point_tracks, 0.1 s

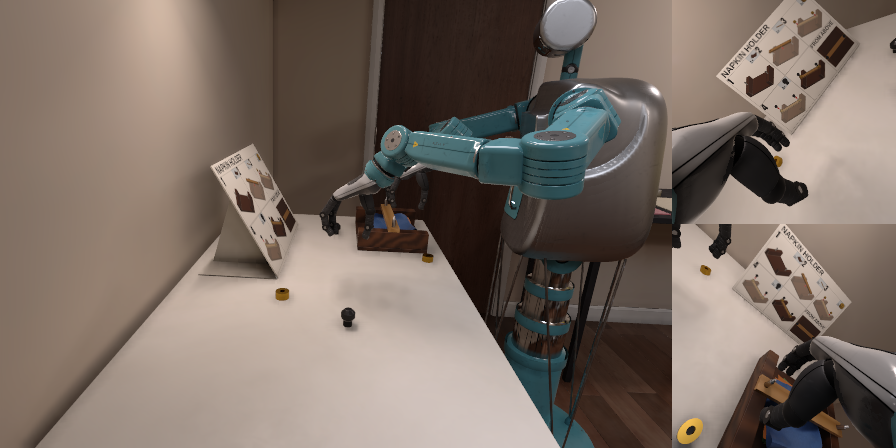R 199 -57 1178, -3 94 33, -98 -10 19, 60, tips 15 10 124, 24 83 125, 6 87 125. L 30 16 937, -4 95 30, 96 12 -26, 60, tips 15 -11 124, 24 -83 125, 6 -88 125. Base. Camera 436, 4 -95 -30
0: (410.6, 159.6, 1.138)
1: (421.2, 203.8, 1.170)
2: (392.1, 201.2, 1.185)
3: (0.015, 0.010, 0.124)
4: (0.024, 0.083, 0.125)
5: (0.006, 0.087, 0.125)
10: (351.2, 176.7, 0.901)
11: (366.2, 232.4, 0.926)
12: (331.4, 228.0, 0.947)
13: (0.015, -0.011, 0.124)
14: (0.024, -0.083, 0.125)
15: (0.006, -0.088, 0.125)
base: (0.000, 0.000, 0.000)

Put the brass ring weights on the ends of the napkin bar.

0: (419.8, 165.7, 1.123)
1: (428.1, 210.0, 1.157)
2: (402.9, 208.1, 1.166)
3: (0.015, 0.015, 0.124)
4: (0.024, 0.078, 0.125)
5: (0.006, 0.076, 0.125)
10: (332.1, 184.5, 0.888)
11: (344.8, 240.5, 0.915)
12: (315.3, 236.4, 0.933)
13: (0.015, -0.016, 0.124)
14: (0.024, -0.078, 0.125)
15: (0.007, -0.077, 0.125)
